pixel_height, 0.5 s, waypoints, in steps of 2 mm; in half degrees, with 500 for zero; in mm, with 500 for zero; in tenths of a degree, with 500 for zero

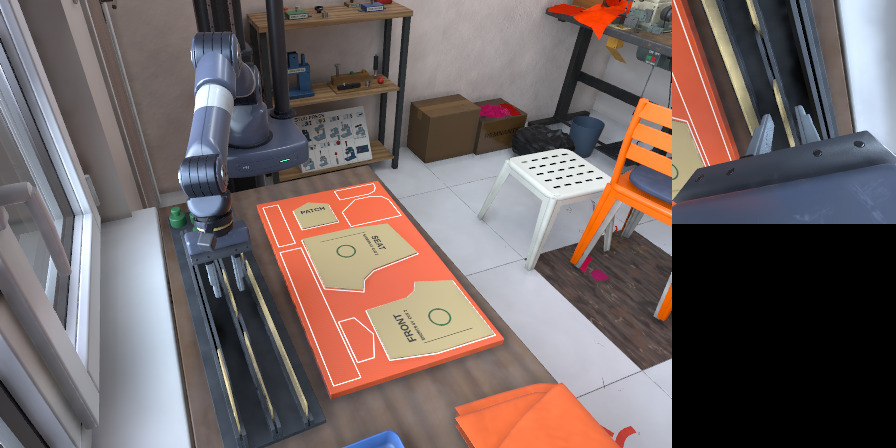R -209 650 652, 10 97 -23, -92 0 -39, 34. Base. Camera 1450, 0 61 79, 100 0 0

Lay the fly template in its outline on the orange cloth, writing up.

R228286400500500500466
